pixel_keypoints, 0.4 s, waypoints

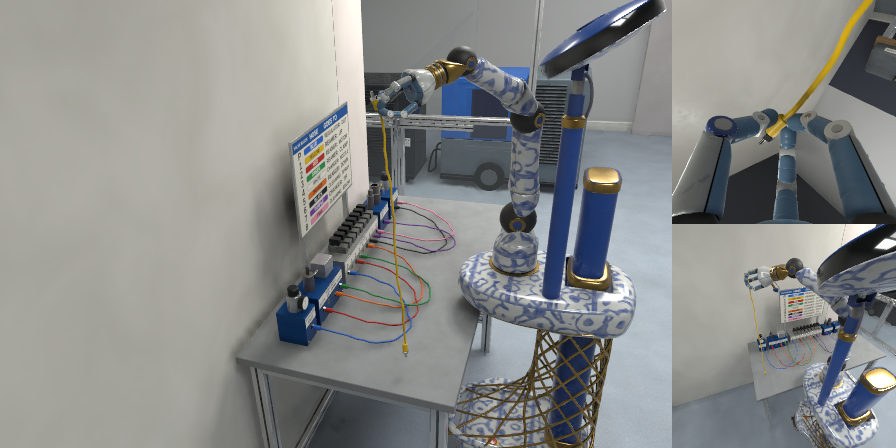R 103 -277 1278, -83 50 -26, 48 37 -80, 7, tips 0 -15 146, 7 7 144, -4 7 142. Base. Camera 1928, -7 -89 -45

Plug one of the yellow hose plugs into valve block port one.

R582291500538322503547326497t500524486i477483480m518484483 B454456500
